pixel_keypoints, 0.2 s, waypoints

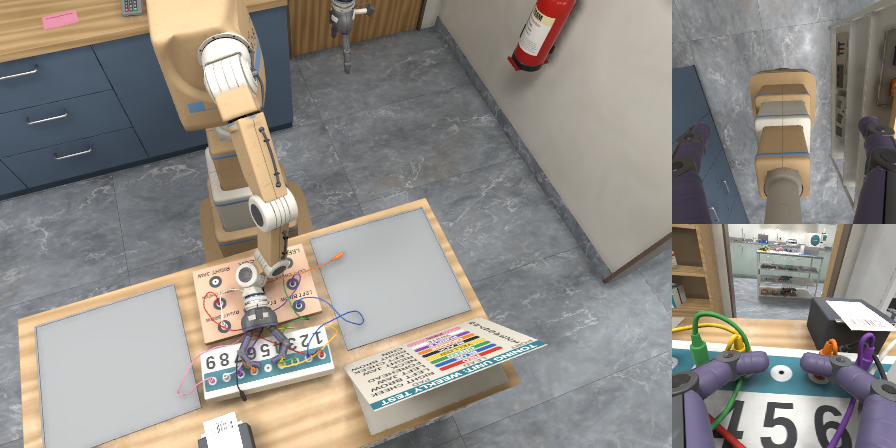R -172 357 1189, 22 93 -30, -97 17 -18, 24, tips 0 -20 129, 0 20 131. L 13 -500 1368, -4 48 88, 26 85 -45, 126, tips 0 75 146, 0 -74 147. Base. Camera 1310, 3 -48 -88

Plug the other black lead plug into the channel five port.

R423641500441709500421715499t500497502i500500501 L505187500 B500500500
